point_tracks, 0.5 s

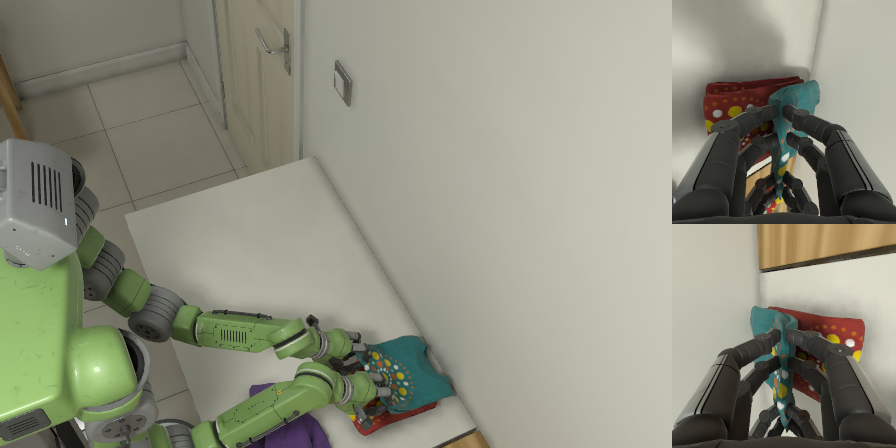R 104 388 1641, 60 27 75, -68 67 29, 1, tips 18 -9 148, 18 9 145, -18 10 145, -18 -9 148. L 54 304 1705, 59 27 76, 68 -67 -29, 1, tips 19 4 147, 18 -13 146, -18 -11 145, -18 8 147. Base. Camera 1658, 5 -61 -79
0: (350.5, 391.3, 1.551)
1: (385.0, 393.9, 1.638)
2: (378.3, 399.7, 1.644)
3: (0.018, -0.009, 0.148)
4: (0.018, 0.009, 0.145)
5: (-0.018, 0.010, 0.145)
6: (-0.018, -0.009, 0.148)
10: (327.0, 346.6, 1.614)
11: (361.2, 351.5, 1.702)
12: (355.0, 357.0, 1.708)
13: (0.019, 0.004, 0.147)
14: (0.018, -0.013, 0.146)
15: (-0.018, -0.011, 0.145)
16: (-0.018, 0.008, 0.147)
base: (0.000, 0.000, 0.000)

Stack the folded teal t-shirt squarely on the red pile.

0: (342.2, 399.6, 1.565)
1: (376.6, 402.0, 1.652)
2: (370.4, 407.3, 1.658)
3: (0.019, 0.023, 0.127)
4: (0.018, -0.031, 0.118)
5: (-0.018, -0.030, 0.118)
6: (-0.018, 0.034, 0.116)
10: (319.0, 354.3, 1.627)
11: (353.3, 358.7, 1.715)
12: (347.4, 364.0, 1.721)
13: (0.019, -0.025, 0.126)
14: (0.018, 0.027, 0.120)
15: (-0.018, 0.028, 0.119)
16: (-0.018, -0.031, 0.118)
